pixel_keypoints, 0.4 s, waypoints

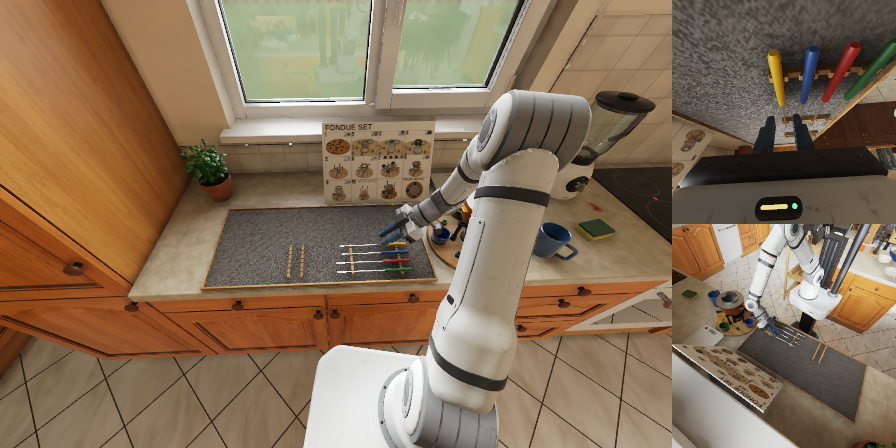R 156 47 798, -69 50 53, 4 75 -66, 25. Base. Camera 687, 0 -66 -75

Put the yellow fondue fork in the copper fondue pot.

R575502534543521530546537532
